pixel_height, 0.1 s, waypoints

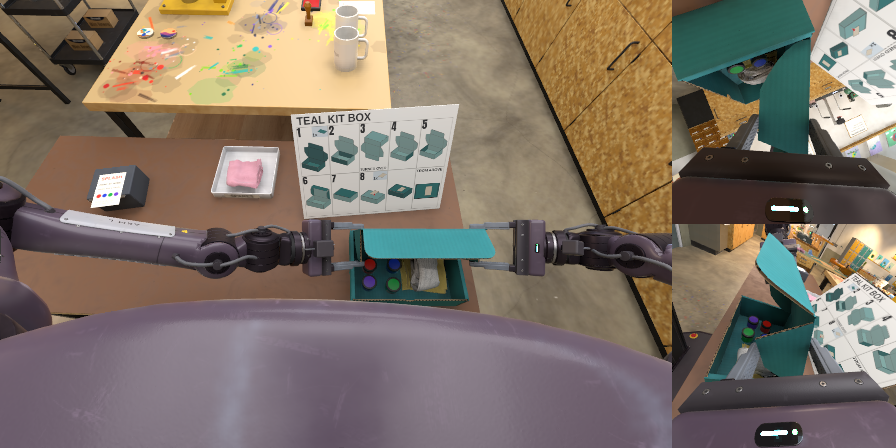R 306 557 228, -91 37 19, 0 -46 89, 70. L 46 556 228, 90 38 20, -1 -46 89, 70. Base. Camera 740, 0 89 45, 100 0 0

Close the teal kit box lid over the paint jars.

R472251169517499500493 L357251171517500500492 B500499500
